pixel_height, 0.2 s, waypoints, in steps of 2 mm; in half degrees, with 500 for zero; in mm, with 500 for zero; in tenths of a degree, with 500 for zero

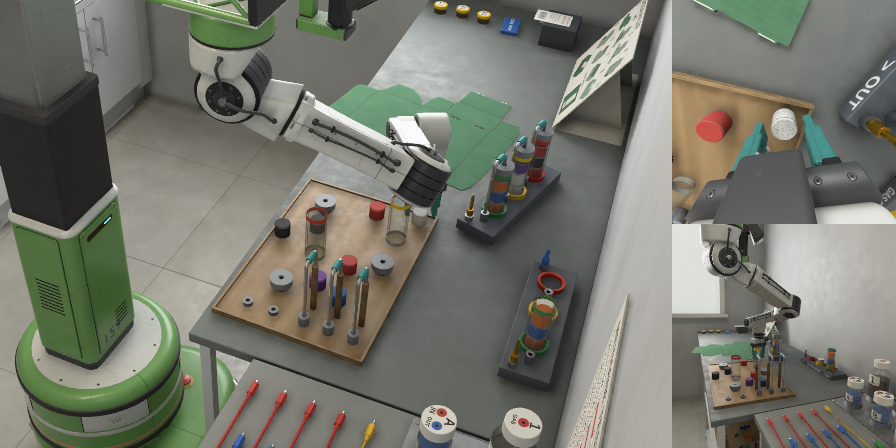R 271 1273 1552, 0 100 0, 100 0 2, 52. Base. Camera 2121, 4 65 76, 100 -6 0

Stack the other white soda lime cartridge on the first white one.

R420210420500500500500 B500500500
